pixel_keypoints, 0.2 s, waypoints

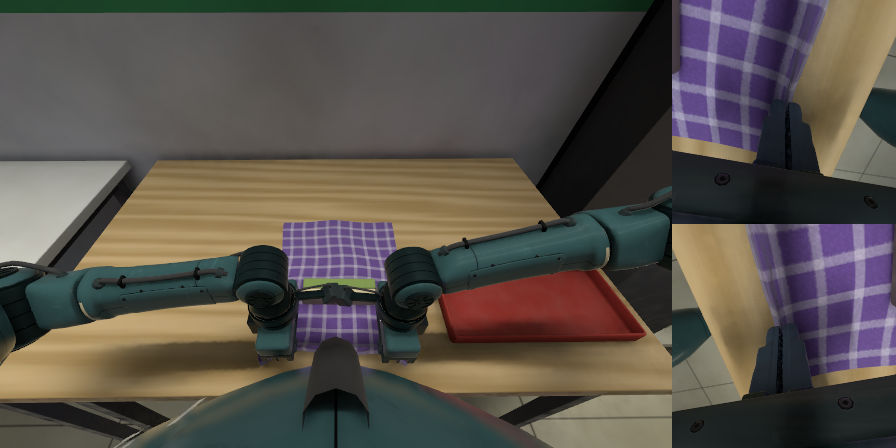R 85 215 500, -5 71 70, -1 -70 71, 2. L -81 212 503, 5 71 70, 0 70 -71, 2. Base. Head 0 46. Camera 1333, 0 -70 -72

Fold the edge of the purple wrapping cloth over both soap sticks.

R562598477549665476547651470 L439596475452663474454650469
